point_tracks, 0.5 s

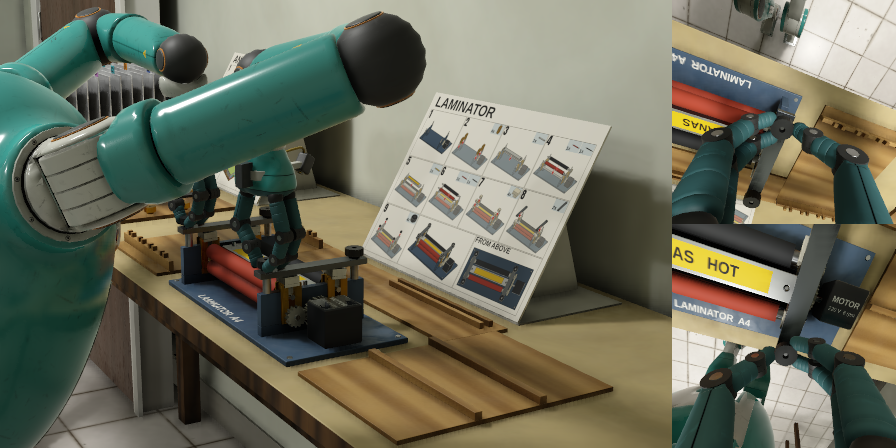R -91 45 1456, 0 97 24, 75 16 -64, 14, tips 0 -16 145, 12 14 146, -12 15 146. L -222 -13 1683, 0 97 24, -73 -16 66, 15, tips 0 17 145, 12 -16 146, -12 -14 146. Base. Camera 1308, 0 -97 -24
0: (263.4, 166.9, 1.426)
1: (255.6, 255.2, 1.467)
2: (274.3, 259.9, 1.445)
3: (0.000, -0.016, 0.145)
4: (0.012, 0.014, 0.146)
5: (-0.012, 0.015, 0.146)
10: (184.1, 135.5, 1.653)
11: (179.7, 212.7, 1.694)
12: (194.5, 216.3, 1.671)
13: (0.000, 0.017, 0.145)
14: (0.012, -0.016, 0.146)
15: (-0.012, -0.014, 0.146)
base: (0.000, 0.000, 0.000)

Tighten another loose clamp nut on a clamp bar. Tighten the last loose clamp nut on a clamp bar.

0: (263.6, 166.7, 1.423)
1: (247.6, 256.8, 1.456)
2: (282.3, 258.2, 1.450)
3: (0.000, -0.023, 0.144)
4: (0.012, 0.021, 0.146)
5: (-0.012, 0.022, 0.146)
10: (183.6, 135.6, 1.652)
11: (171.4, 213.9, 1.685)
12: (201.5, 215.3, 1.677)
13: (0.000, 0.024, 0.145)
14: (0.012, -0.023, 0.146)
15: (-0.012, -0.022, 0.146)
